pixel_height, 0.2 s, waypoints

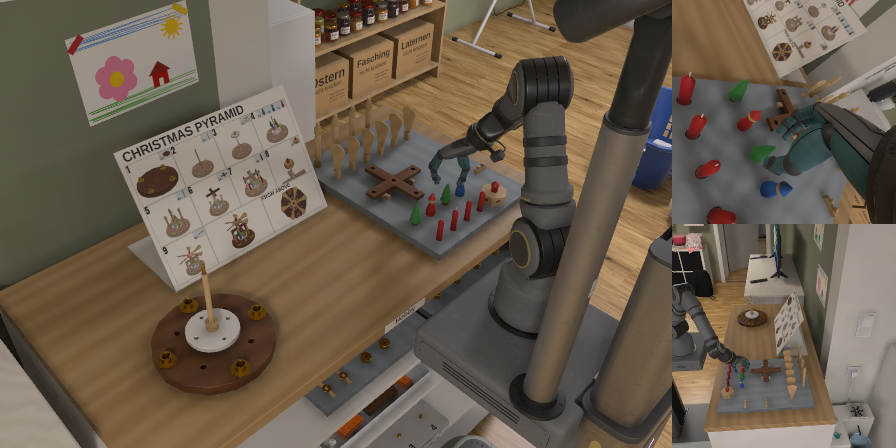R 268 883 1252, 0 100 0, -96 0 27, 36, tips 13 15 105, 20 64 105, 5 63 106. Base. Camera 971, 1 63 78, 100 -1 0

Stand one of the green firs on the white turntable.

R446191053500500500500t500500500 B500500500
